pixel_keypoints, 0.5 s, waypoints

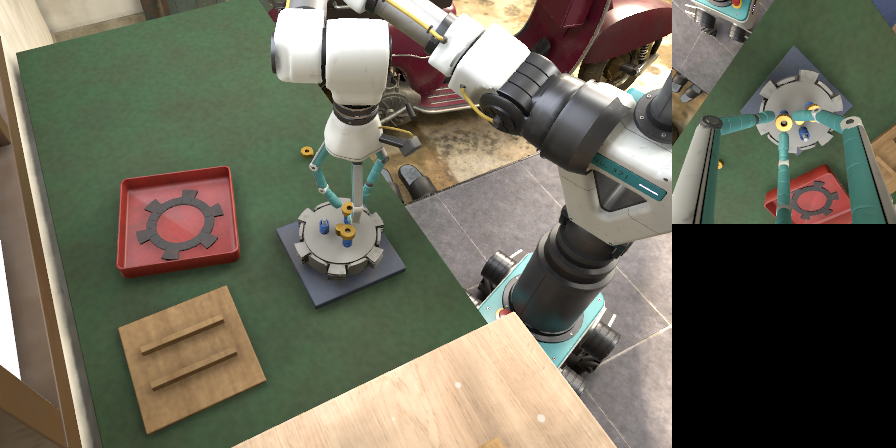R 22 -29 865, -2 59 81, -79 48 -37, 28, tips 0 -21 200, 18 10 200, -18 10 199. Camera 787, 2 -59 -81

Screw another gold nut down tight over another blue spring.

R516400506515461509510490502t500505500i496498500m504498500
